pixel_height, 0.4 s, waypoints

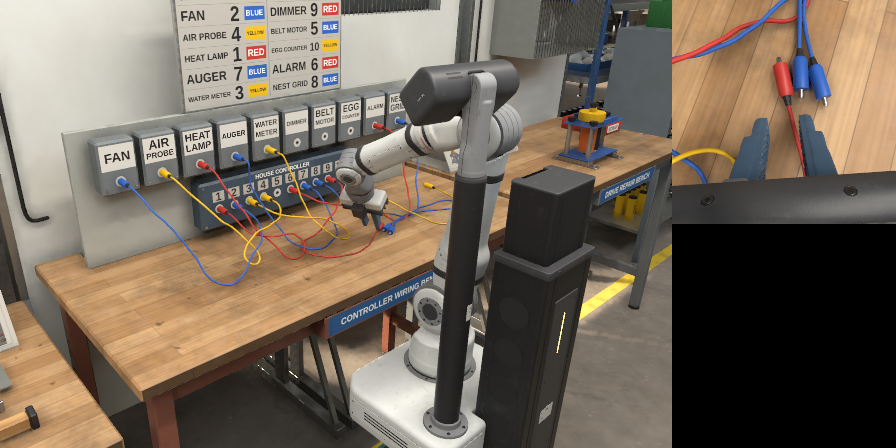R 98 616 1426, 25 84 49, 89 0 -46, 25. Base. Camera 661, 0 40 92, 100 -1 0

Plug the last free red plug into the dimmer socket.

R371224034500500500500 B500500500
